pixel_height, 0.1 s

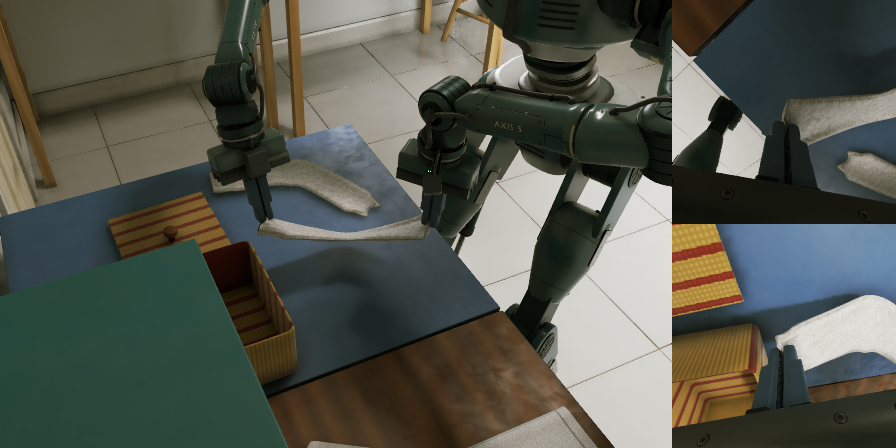R -123 750 856, 18 95 -26, 87 -3 48, 2. L 138 752 844, -3 100 2, -89 -3 45, 3. Base. Camera 865, -1 67 74, 100 1 0

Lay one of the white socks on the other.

R263212115500500500498 L430216113500500500503
